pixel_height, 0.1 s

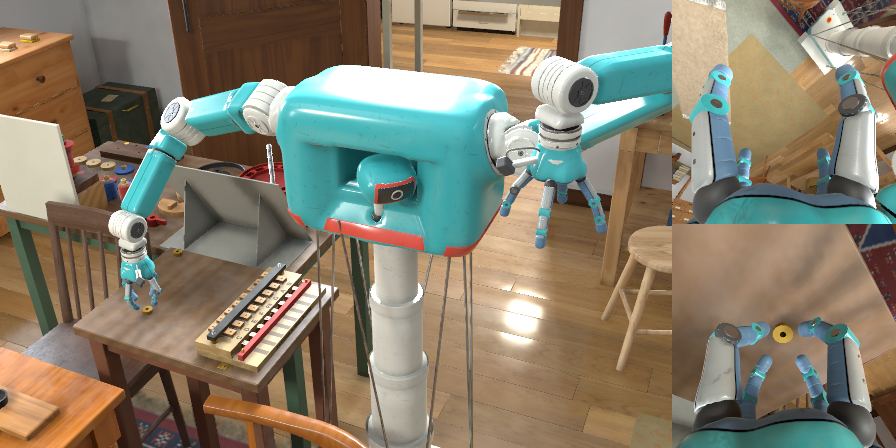R -551 1114 1589, 0 100 0, -90 0 45, 46, tips 0 -30 123, 29 0 123, 0 30 123, -29 0 123. L 298 602 1024, 0 100 -1, -90 0 44, 126, tips 0 73 123, 73 0 123, 0 -73 123, -73 0 123. Base. Camera 1162, -3 50 86, 100 6 0

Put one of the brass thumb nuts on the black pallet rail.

R144300040500500500499i500500500m500501500r500500500 L551217559 B500500500
